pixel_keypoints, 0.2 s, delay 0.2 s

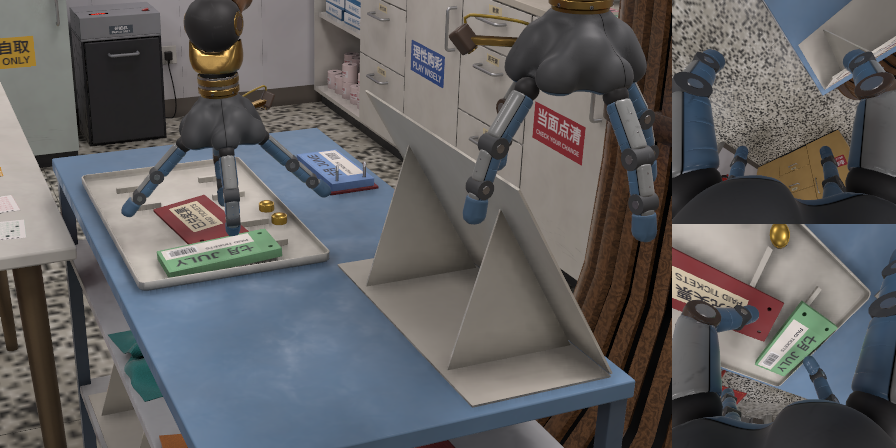R -161 -21 1662, 4 93 37, 18 35 -92, 100, tips 0 -60 178, 146 0 157, 0 60 178, -146 0 158. L 229 -37 1107, 0 92 38, -50 -33 80, 195, tips 0 110 179, 110 0 179, 0 -110 179, -110 0 179. Base. Camera 689, 1 -92 -38

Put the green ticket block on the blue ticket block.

R367382473363479473385520472t500500500i499500500m500500500r500500500 L737270499660399499804499500 B500500500
